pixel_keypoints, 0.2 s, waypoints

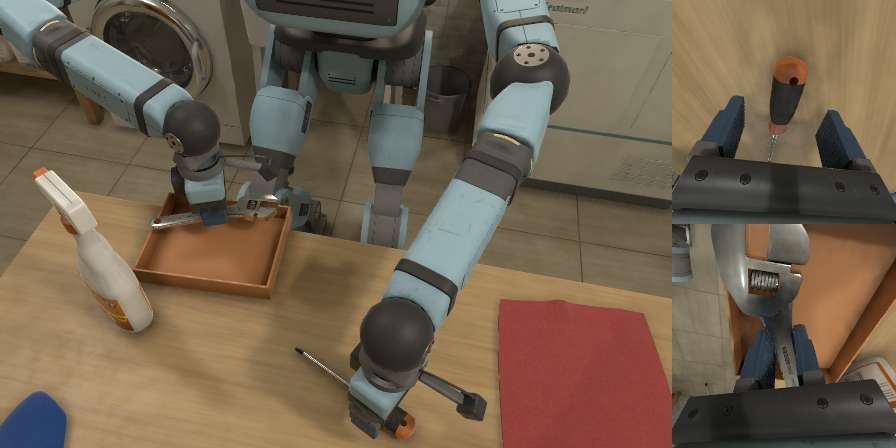R -197 -22 889, 0 63 77, 19 76 -62, 22. L 63 226 710, 0 63 78, -62 61 -50, 75. Camera 748, 0 -64 -77

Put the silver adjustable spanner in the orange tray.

R364397500378470492378484508 L555699502526803501568719502
